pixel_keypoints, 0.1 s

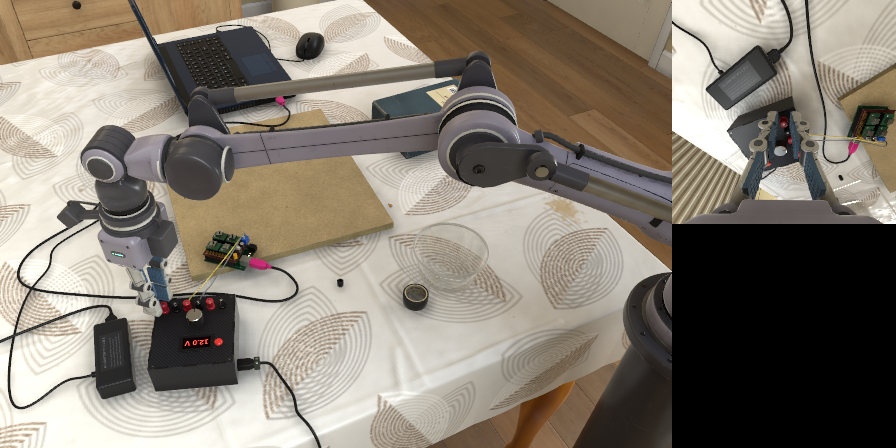R -242 97 820, 1 73 68, 29 -65 70, 16. Camera 715, -1 -72 -69

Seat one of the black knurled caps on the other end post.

R300509498314620498327591498
